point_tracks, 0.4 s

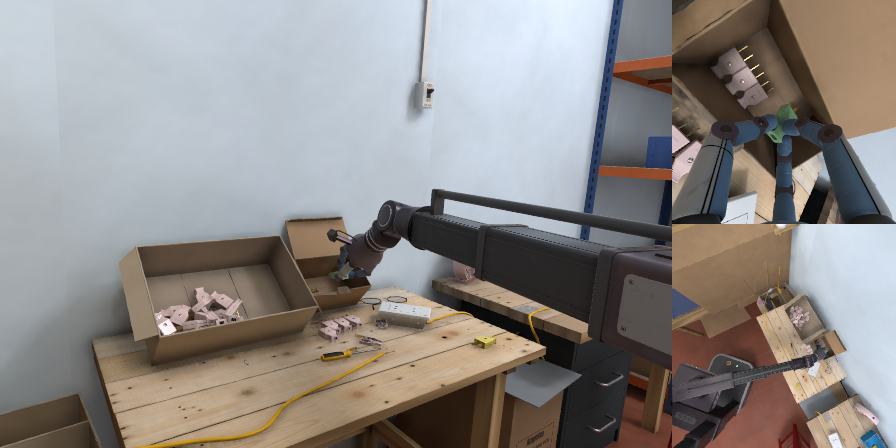R 17 119 1083, -46 52 72, 55 -47 69, 11, tips 0 -17 146, 6 3 143, -14 9 146. Camera 392, 5 -99 -16
0: (366.8, 247.7, 0.997)
1: (338.6, 274.3, 1.073)
2: (345.3, 267.5, 1.094)
3: (0.000, -0.017, 0.146)
4: (0.006, 0.003, 0.143)
5: (-0.014, 0.009, 0.146)

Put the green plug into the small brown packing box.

0: (357.9, 251.6, 1.025)
1: (335.6, 283.4, 1.094)
2: (339.6, 279.2, 1.109)
3: (0.000, -0.010, 0.142)
4: (0.002, 0.001, 0.141)
5: (-0.006, 0.000, 0.140)
